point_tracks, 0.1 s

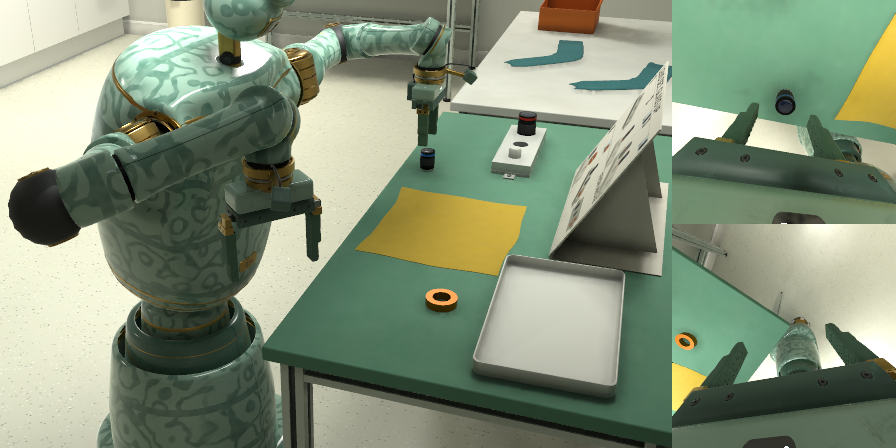R -87 52 1215, 2 90 44, -89 22 -41, 110. L 200 -195 1906, 1 90 44, -34 41 -84, 68. Base. Camera 756, 0 -90 -44
0: (268.3, 181.1, 1.161)
1: (314.5, 249.5, 1.241)
2: (228.7, 271.6, 1.188)
10: (428.9, 80.1, 1.854)
11: (421.3, 140.3, 1.869)
12: (431.7, 127.1, 1.943)
base: (0.000, 0.000, 0.000)

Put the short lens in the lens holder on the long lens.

0: (268.3, 181.2, 1.161)
1: (314.6, 249.6, 1.241)
2: (228.7, 271.6, 1.188)
10: (429.0, 83.1, 1.856)
11: (422.0, 142.4, 1.876)
12: (431.2, 130.6, 1.942)
